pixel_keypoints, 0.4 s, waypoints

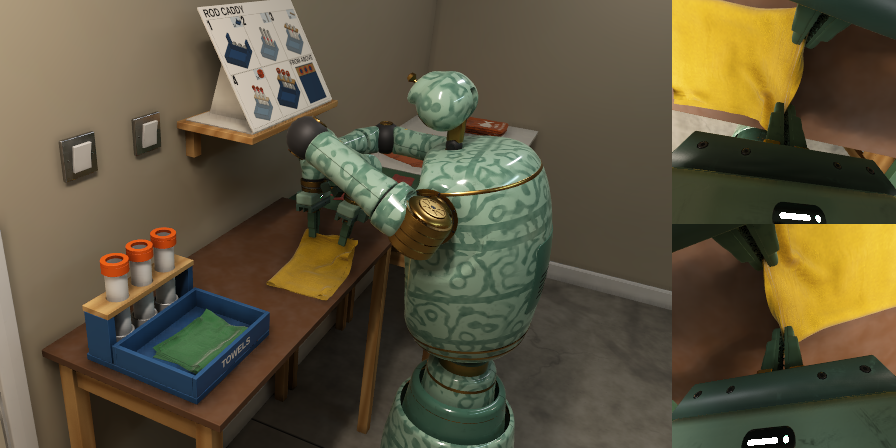R -61 22 1697, -1 94 33, -45 29 -85, 4. L 20 44 1661, -24 87 43, 41 -31 86, 3. Base. Camera 805, 7 -91 -42

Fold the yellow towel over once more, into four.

R476449471469507480466510484 L525469470506517479502523475 B500500500
